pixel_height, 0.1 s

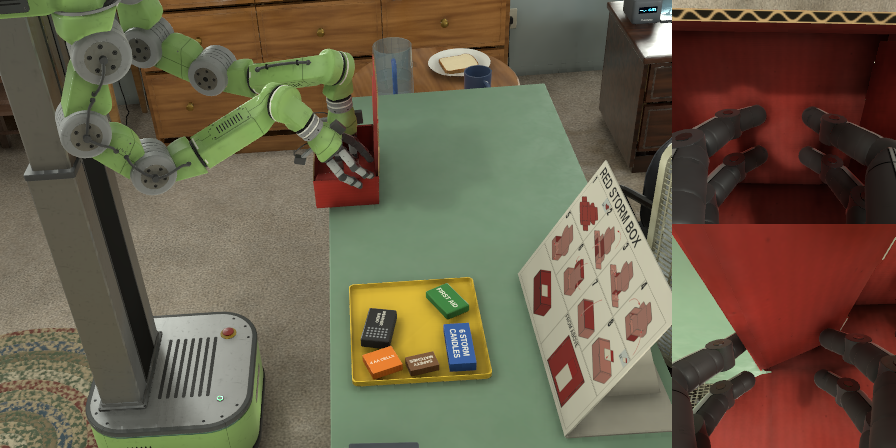R -22 1093 1687, 67 74 0, 0 0 100, 52, tips 18 -33 146, 18 35 147, -18 33 147, -18 -33 146. L -58 1154 1828, 6 100 -1, 0 1 100, 27, tips 18 21 146, 18 -22 146, -18 -21 146, -18 21 147. Base. Camera 1172, -4 59 81, 100 8 0

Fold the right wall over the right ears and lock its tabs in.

R363180056500500498499t500501500i500498500m500497500r500502500 L346164006500500500518t500507503i500489503m500500501r500500500 B500500500
